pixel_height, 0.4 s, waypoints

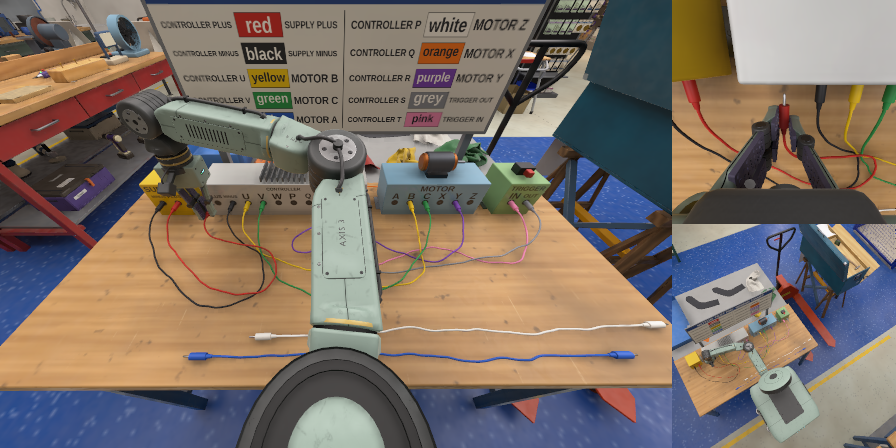R -344 405 439, 0 100 2, 100 0 0, 12. Base. Head 0 46. Camera 477, 0 72 69, 100 0 0

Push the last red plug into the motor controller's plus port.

R208211062501500501488 B500500500 E501500
